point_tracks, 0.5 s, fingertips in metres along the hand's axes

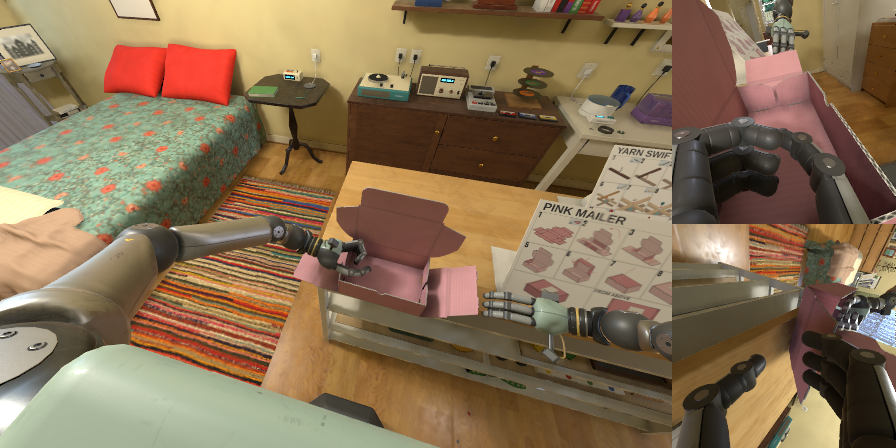R 409 220 654, -73 4 68, -62 -46 -64, 37, tips 0 -28 145, 23 27 147, 0 27 146, -23 26 146. L 87 130 733, 92 39 -4, -37 85 -38, 0, tips 0 -1 145, 23 -11 108, 0 -12 108, -23 -11 108. Base. Head 15 49. Camera 1532, 0 -65 -76
0: (552.1, 316.8, 0.573)
1: (493.7, 309.6, 0.672)
2: (489.0, 304.2, 0.636)
3 thumb: (0.000, -0.028, 0.145)
4 index: (0.023, 0.027, 0.147)
5 middle: (0.000, 0.027, 0.146)
6 ring: (-0.023, 0.026, 0.146)
10: (327.1, 251.2, 0.737)
11: (363.7, 270.4, 0.729)
12: (365.9, 264.1, 0.737)
13 thumb: (0.000, -0.001, 0.145)
14 index: (0.023, -0.011, 0.108)
15 middle: (0.000, -0.012, 0.108)
16 ring: (-0.023, -0.011, 0.108)
base: (0.000, 0.000, 0.000)
head: (0.261, 0.859)

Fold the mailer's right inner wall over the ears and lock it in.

0: (530.8, 303.4, 0.576)
1: (476.6, 303.2, 0.675)
2: (469.4, 293.8, 0.636)
3 thumb: (0.000, -0.034, 0.145)
4 index: (0.023, 0.031, 0.147)
5 middle: (0.000, 0.032, 0.146)
6 ring: (-0.023, 0.032, 0.146)
10: (326.8, 253.1, 0.742)
11: (363.3, 271.9, 0.732)
12: (365.5, 265.6, 0.739)
13 thumb: (0.000, 0.001, 0.145)
15 middle: (0.000, -0.011, 0.108)
